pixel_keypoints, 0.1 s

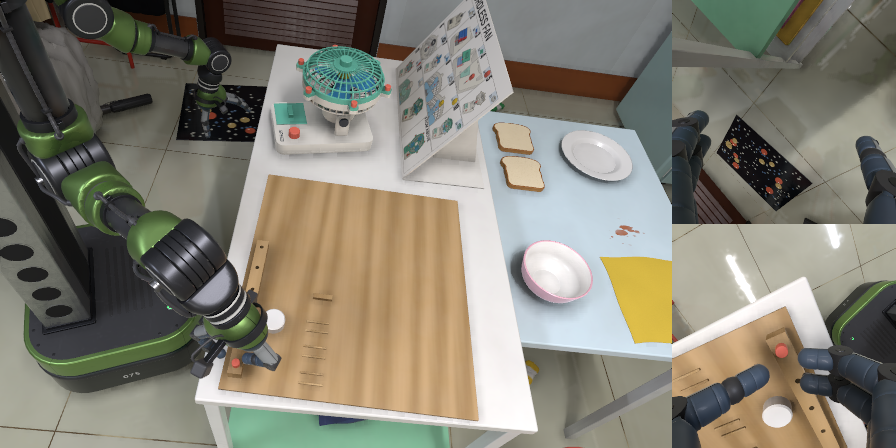R -154 202 742, -17 58 79, -90 -42 12, 23, tips 0 -20 130, 12 19 130, -12 20 131. L -343 -327 1506, 21 41 89, -80 59 -8, 126, tips 0 75 145, 12 -74 147, -12 -74 147. Base. Camera 1578, 11 -61 -79

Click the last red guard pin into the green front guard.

R401652522414710518388690518t500500500i500500500m500500499 L374306500372363500410324500i500500500m500500500 B500500500
